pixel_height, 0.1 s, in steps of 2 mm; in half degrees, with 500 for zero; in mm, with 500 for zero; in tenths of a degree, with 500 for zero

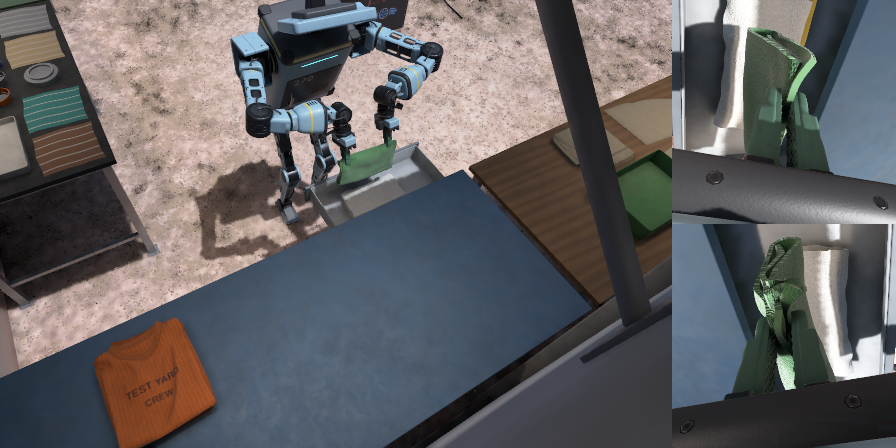R 123 1360 1225, 17 94 -29, -49 34 81, 13. L 300 1359 1334, 18 94 -30, 48 -35 -80, 6. Base. Camera 2323, 5 83 56, 100 -6 0

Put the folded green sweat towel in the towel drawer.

R351166475500500500495 L392148476500500500498 B500500500
